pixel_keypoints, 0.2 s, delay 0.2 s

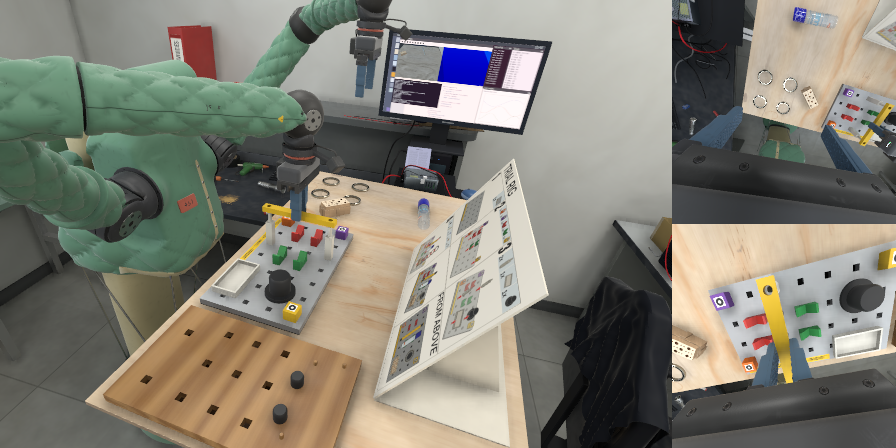R -80 -25 778, -7 85 52, -32 47 -82, 17. L 75 -354 938, -7 85 52, -27 49 -83, 110. Base. Camera 1581, 6 -85 -52

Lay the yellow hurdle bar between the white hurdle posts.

R463407502466480498460489507 L533219500522303500532290500 B500500500
